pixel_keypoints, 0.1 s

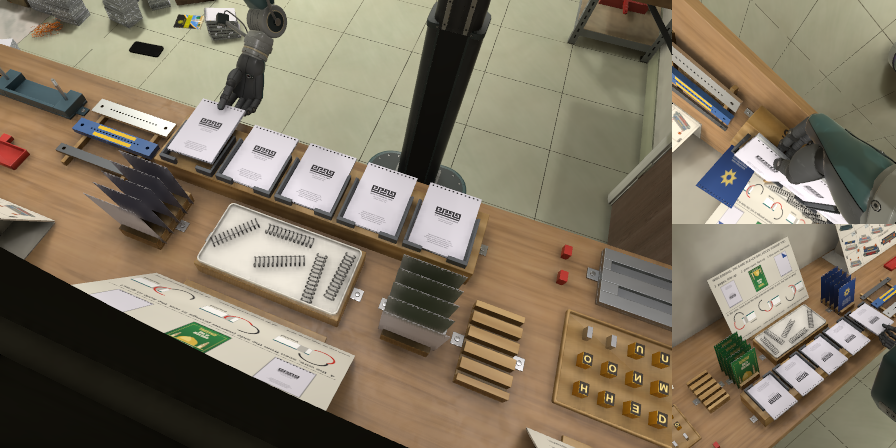R -255 -261 996, -38 79 -48, -11 48 87, 1, tips 15 37 124, 21 54 125, 3 53 125, -12 50 121, -27 51 108. Base. Camera 817, 1 -49 -87

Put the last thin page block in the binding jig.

R412283508387329514388336508t500539478i497474485m501490495r500494497l500500500 B500500500
